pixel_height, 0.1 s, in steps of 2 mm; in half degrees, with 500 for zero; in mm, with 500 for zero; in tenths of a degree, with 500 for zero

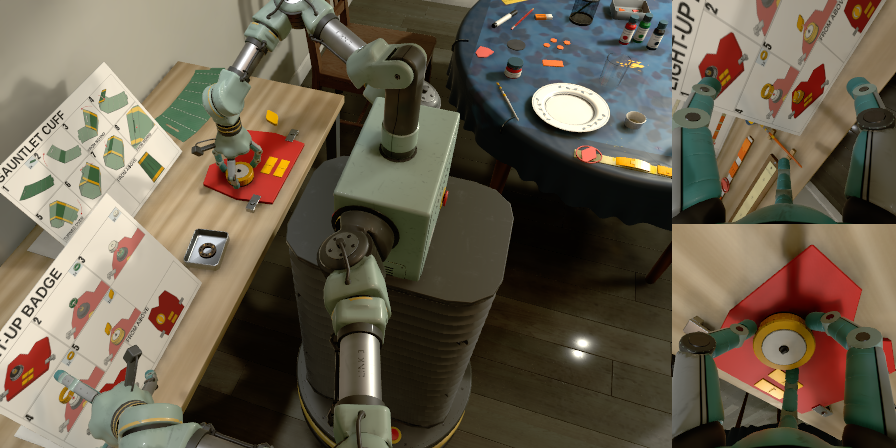R -269 1045 1007, 0 100 0, 6 0 100, 70, tips 0 -43 146, 41 11 145, -30 31 145. L -395 890 337, -61 66 44, 73 24 64, 142, tips 0 82 147, 71 -41 147, -71 -41 147. Base. Camera 1876, -1 78 62, 100 1 0

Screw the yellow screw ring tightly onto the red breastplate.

R238171415500501500504t500498500i502502501m498500501 L103400493500500500500 B500500500
